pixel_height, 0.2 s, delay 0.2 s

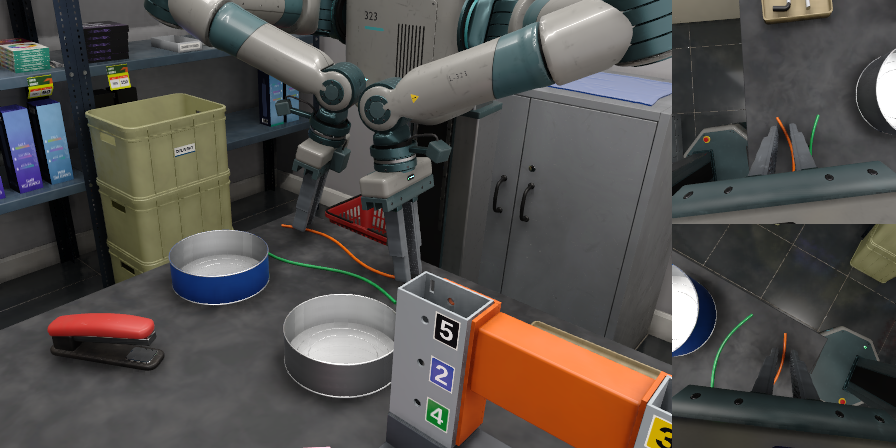R -52 472 1004, -24 97 10, 37 0 93, 22. L 120 472 826, 16 98 -13, -62 0 -78, 22. Camera 493, 1 43 90, 100 -1 0

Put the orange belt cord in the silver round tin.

R302224010 L407275010500500500500
